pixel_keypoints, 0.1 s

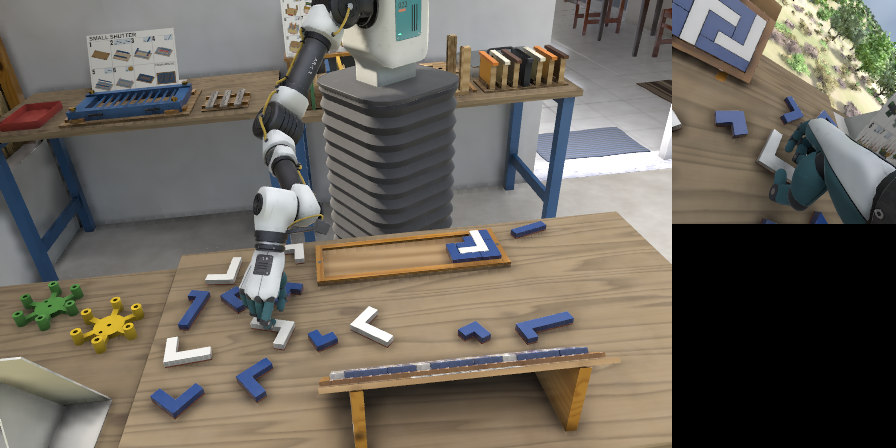R -117 187 1035, 8 85 52, -26 52 -81, 16, tips 18 25 106, 17 69 108, 7 44 74, -10 40 66, -22 39 59. Base. Camera 1536, -8 -85 -52

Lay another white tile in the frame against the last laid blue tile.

R432575506444637508437658504t500500501i500500500m500500500r500500499l500500500 B500500500
